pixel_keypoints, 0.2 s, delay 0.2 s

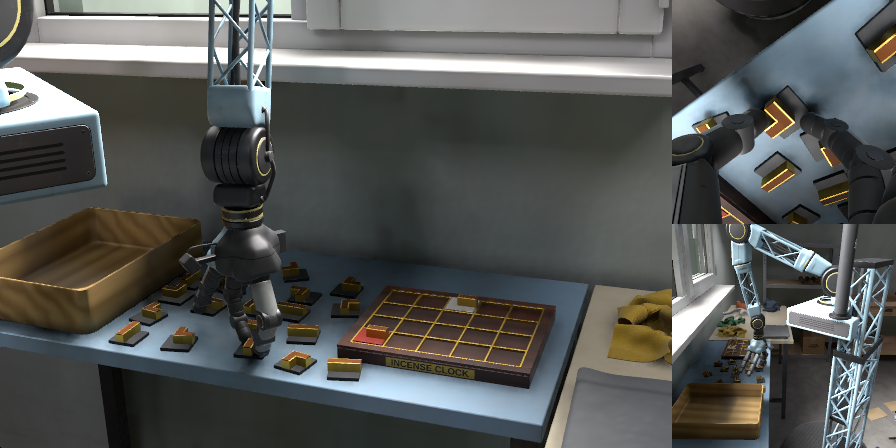R -126 166 1345, 4 95 31, -53 -24 81, 32, tips 0 -29 176, 30 124 157, 0 26 178, -30 124 157. Camera 624, -3 -94 -33

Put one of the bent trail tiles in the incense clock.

R410553500423672503410657497t500507500i500500500m500493500r500500500
